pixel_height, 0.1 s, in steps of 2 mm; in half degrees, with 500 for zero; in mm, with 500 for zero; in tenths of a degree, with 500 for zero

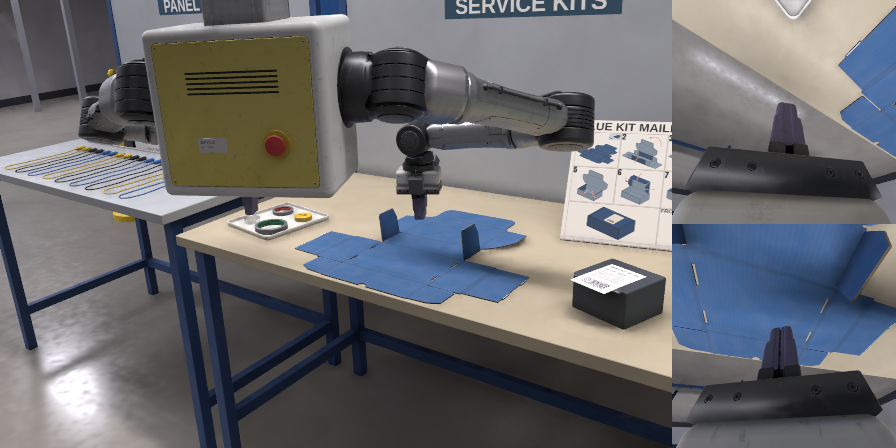R 158 496 1444, 1 100 -1, 96 -2 -27, 0. L -242 495 1558, -2 100 1, 96 2 -28, 0. Base. Camera 1416, -2 33 94, 100 7 0

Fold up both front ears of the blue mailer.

R420212460500500500505 L251208460500500500500 B491505468
